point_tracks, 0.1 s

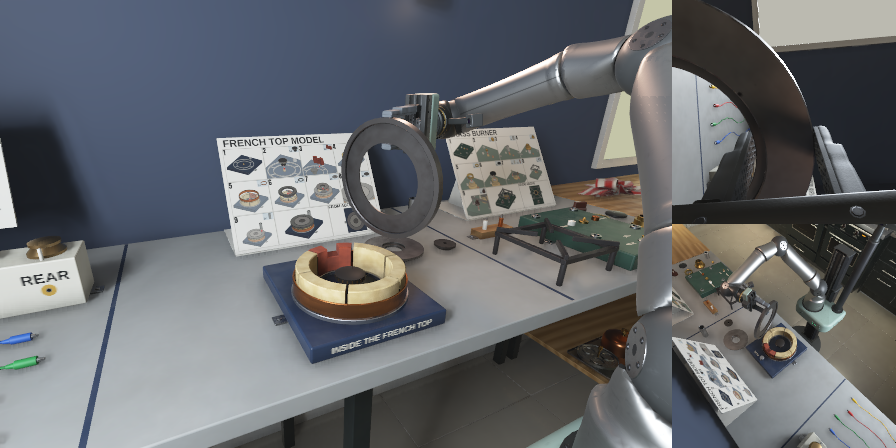R 96 -166 637, -71 28 -64, -3 -93 -38, 45. Base. Camera 1236, 1 -94 -34
0: (426.6, 122.1, 0.714)
1: (388.9, 147.4, 0.650)
2: (390.0, 110.1, 0.625)
base: (0.000, 0.000, 0.000)

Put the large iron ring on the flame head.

0: (426.7, 121.0, 0.713)
1: (389.1, 141.8, 0.645)
2: (390.1, 112.6, 0.626)
